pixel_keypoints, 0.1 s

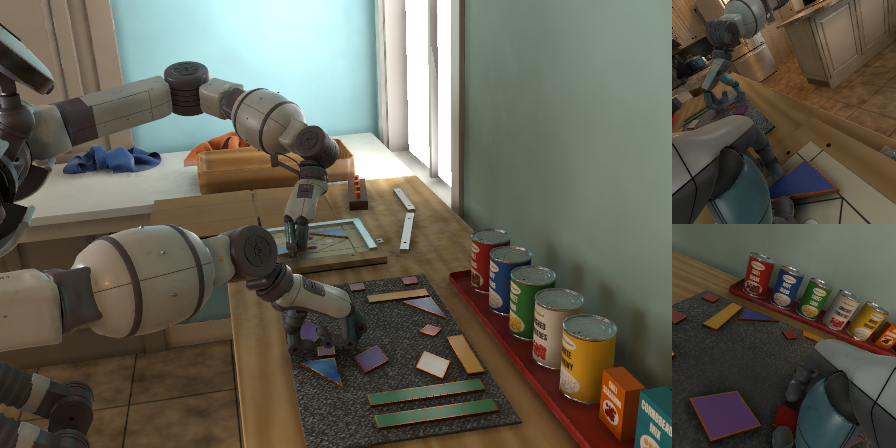R -16 216 1219, 6 86 51, 100 -8 3, 20, tips 24 29 133, 25 86 135, 9 54 93. L -88 68 1604, -5 95 31, 10 -31 95, 7, tips 25 -35 133, 26 -77 136, 8 -47 84. Camera 641, -6 -93 -35

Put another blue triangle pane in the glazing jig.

R486605502480690502500688502t500502500i500495500m500500500 L462466499461538501459546497t500504500i500498499m500500500
